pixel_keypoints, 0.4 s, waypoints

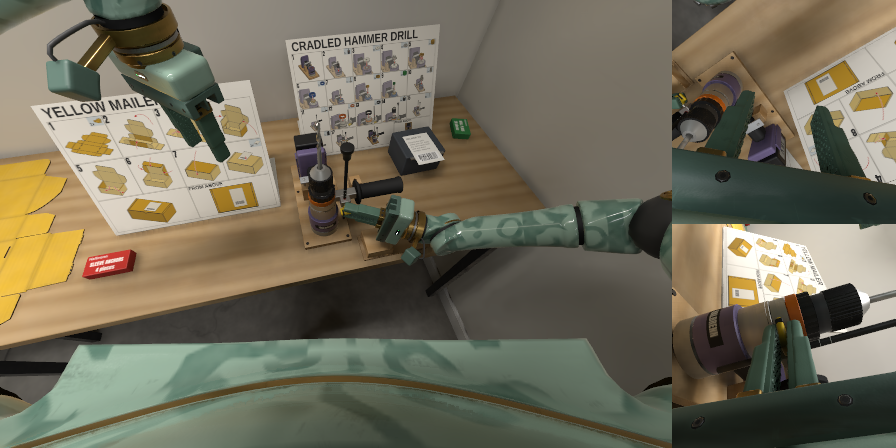R 28 -29 517, -97 -24 5, 9 -52 -85, 8. L -190 -117 356, 0 52 86, -85 -46 28, 50. Base. Camera 554, 0 -51 -86

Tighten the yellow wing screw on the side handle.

R567499503510487514514469485 L317242501
